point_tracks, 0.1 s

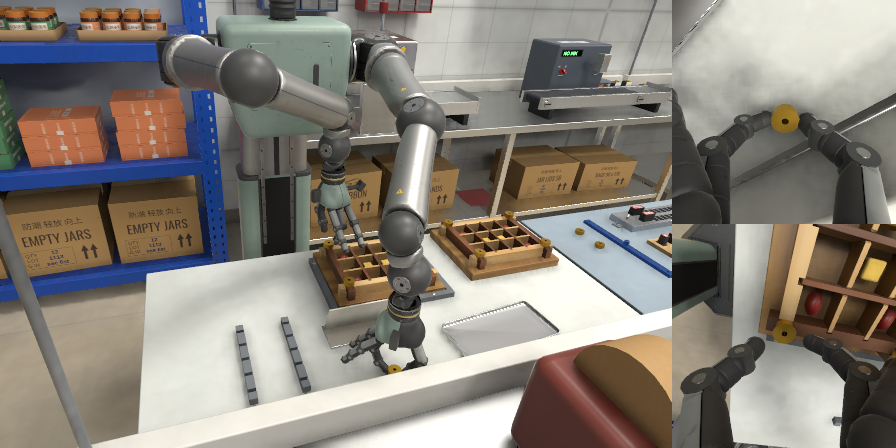R -15 20 1176, -5 86 50, 57 44 -70, 36, tips 0 -28 145, 23 102 129, 0 26 147, -23 101 131. L 116 288 900, -5 86 50, 92 23 -31, 22, tips 0 22 144, 23 -96 135, 0 -18 146, -23 -96 134. Base. Camera 713, 4 -86 -50
0: (331.4, 189.0, 1.116)
1: (323.3, 225.9, 1.196)
2: (335.4, 235.5, 1.157)
3: (0.000, -0.028, 0.145)
4: (0.023, 0.102, 0.129)
5: (0.000, 0.026, 0.147)
6: (-0.023, 0.101, 0.131)
10: (400.5, 322.3, 0.840)
11: (403.4, 371.1, 0.894)
12: (383.3, 364.2, 0.906)
13: (0.000, 0.022, 0.144)
14: (0.023, -0.096, 0.135)
15: (0.000, -0.018, 0.146)
16: (-0.023, -0.096, 0.134)
base: (0.000, 0.000, 0.000)

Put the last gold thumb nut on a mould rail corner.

0: (331.5, 189.0, 1.116)
1: (323.3, 225.8, 1.196)
2: (335.5, 235.5, 1.157)
3: (0.000, -0.027, 0.145)
6: (-0.023, 0.104, 0.128)
10: (400.3, 322.5, 0.840)
11: (399.6, 370.0, 0.896)
12: (386.6, 365.6, 0.905)
13: (0.000, 0.013, 0.141)
14: (0.023, -0.089, 0.140)
15: (0.000, -0.007, 0.142)
16: (-0.023, -0.089, 0.139)
